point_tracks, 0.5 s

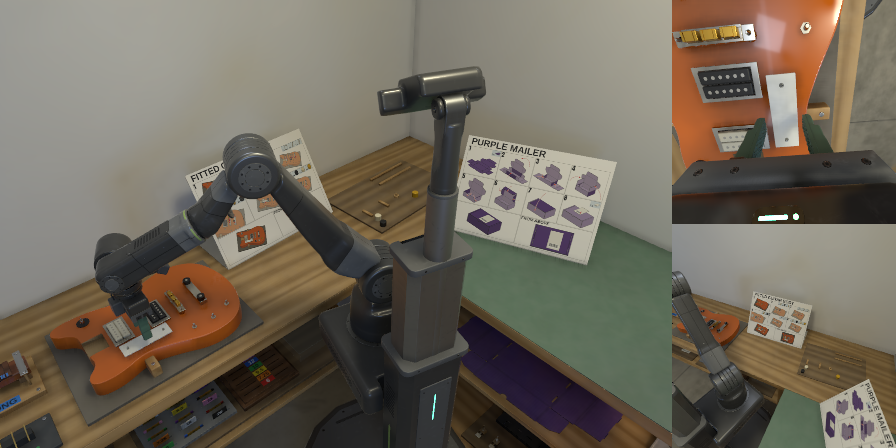R -462 247 1237, 4 81 59, 64 43 -64, 47. Base. Camera 1869, -4 -81 -59
0: (127.1, 289.6, 1.167)
1: (135.6, 318.8, 1.259)
2: (146.8, 334.5, 1.216)
base: (0.000, 0.000, 0.000)

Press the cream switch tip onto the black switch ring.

0: (157.7, 268.8, 1.198)
1: (166.0, 301.8, 1.281)
2: (173.5, 310.0, 1.256)
